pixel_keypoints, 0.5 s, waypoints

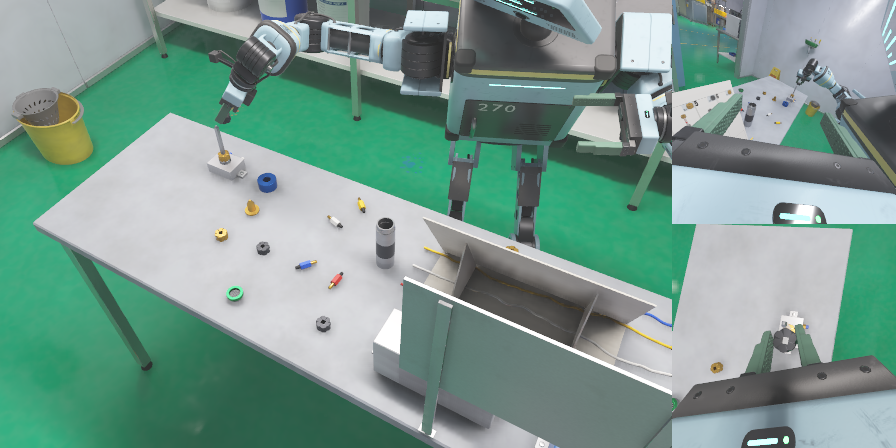R -292 -284 1469, -51 50 70, 17 -73 66, 31. L 464 -190 1074, -98 -5 22, 16 -82 55, 110. Camera 1073, -6 -67 -74

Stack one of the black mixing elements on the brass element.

R395296512375349514380335509 L812350500
